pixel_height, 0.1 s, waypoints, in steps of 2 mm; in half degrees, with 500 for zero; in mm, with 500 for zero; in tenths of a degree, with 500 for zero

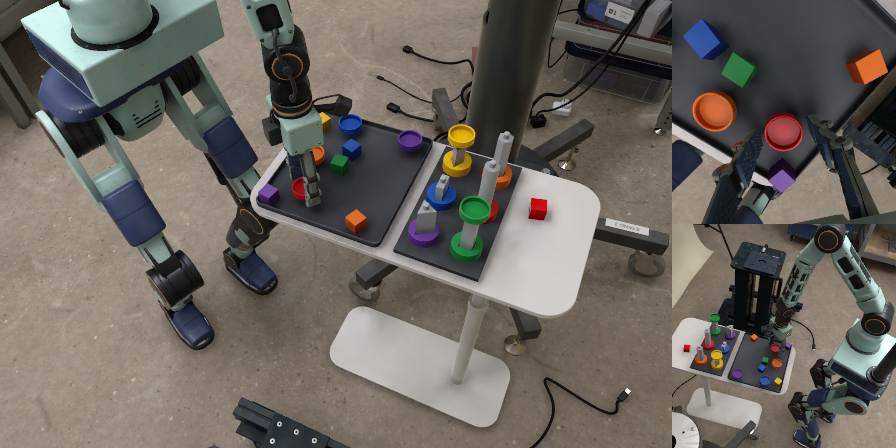R -101 781 700, 0 100 0, 43 0 -90, 63. Base. Camera 1519, -4 79 61, 100 6 0

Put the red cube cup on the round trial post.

R303183367501501500460 B500500500
